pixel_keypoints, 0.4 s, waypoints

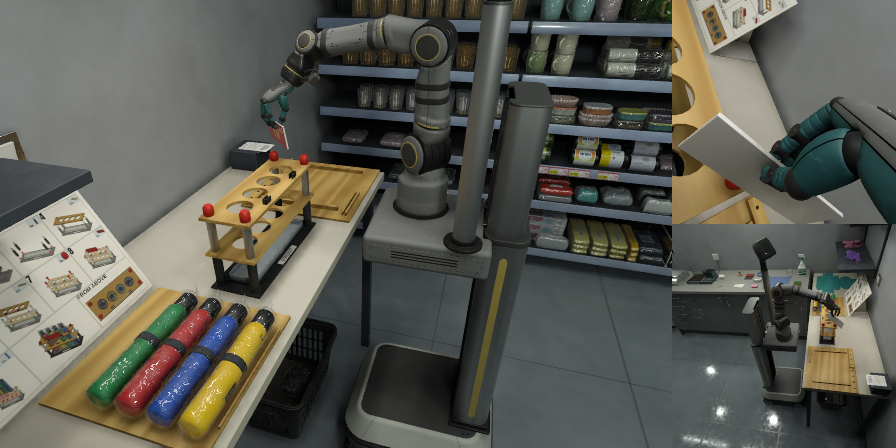R -159 -264 1190, 1 86 51, -97 13 -20, 1, tips 14 30 104, 18 42 105, 4 46 105. Base. Camera 1524, -2 -86 -51

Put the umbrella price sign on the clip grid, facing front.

R438286471443357473440359470t502508497i499493497m500499500 B500500500
